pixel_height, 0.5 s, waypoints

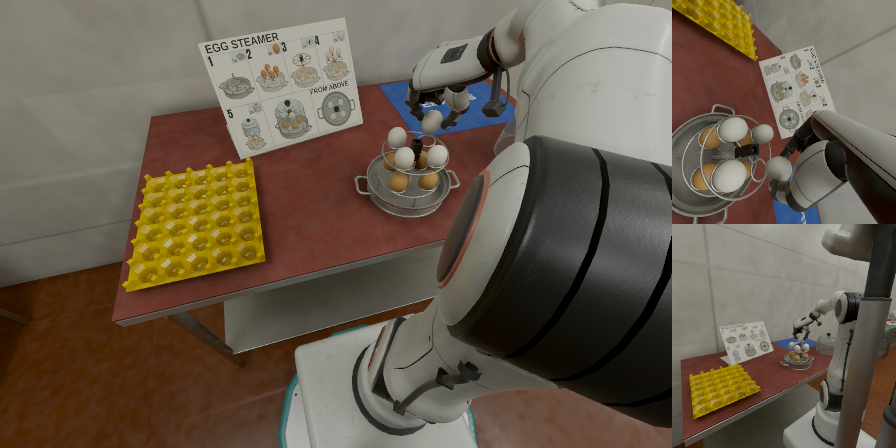R 222 374 582, 23 91 35, -83 0 56, 23, tips 21 36 176, 22 96 178, 9 64 89, -15 61 79, -31 59 72. Base. Camera 566, 0 80 60, 100 0 0

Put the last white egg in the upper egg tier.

R430122180500501499485t501510498i501490498m500500500r500501500l501499501 B500500500
